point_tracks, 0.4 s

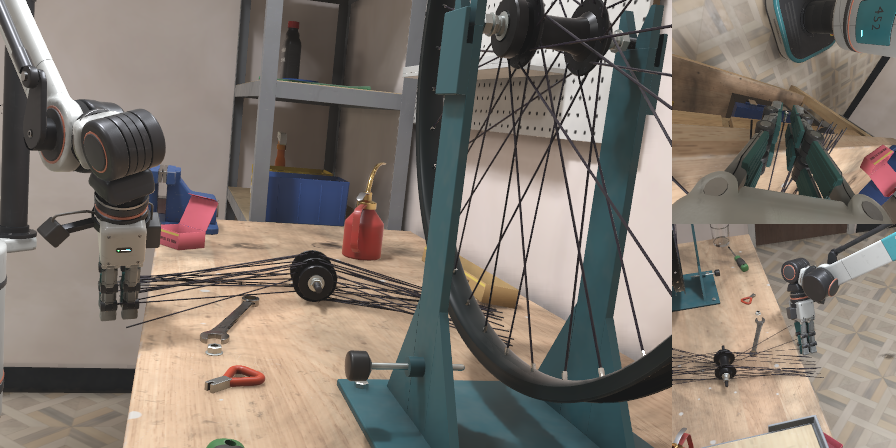R -296 105 967, -21 78 59, -30 -63 72, 13. Camera 275, 10 -98 -15
0: (119.6, 232.1, 0.896)
1: (118.3, 308.9, 0.955)
2: (116.2, 291.8, 0.979)

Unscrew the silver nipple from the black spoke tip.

0: (119.4, 230.6, 0.897)
1: (117.5, 305.6, 0.958)
2: (116.3, 295.5, 0.973)
